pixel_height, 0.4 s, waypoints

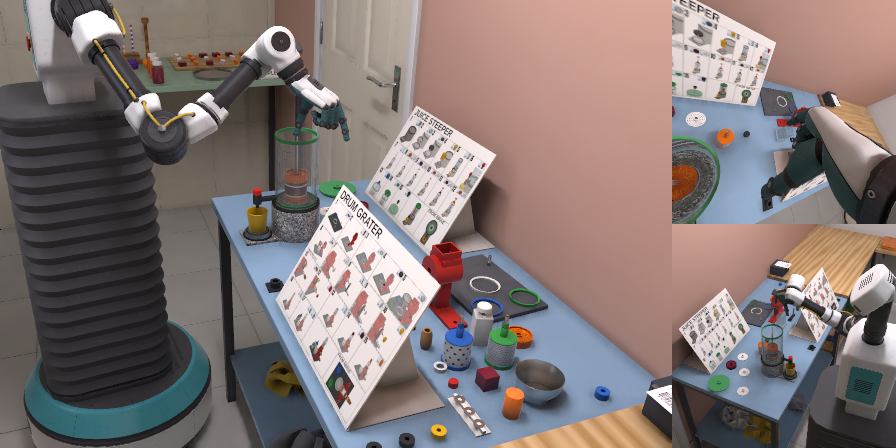R -14 502 1452, 0 100 0, 97 0 -23, 72, tips 15 -12 123, 16 106 123, 6 44 74, -10 40 66, -22 39 59. Base. Camera 822, 2 45 89, 100 -4 0

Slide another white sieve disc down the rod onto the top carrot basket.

R320171227500500500499t500500500i500500500m500500500r500500500l500500500 B500500500
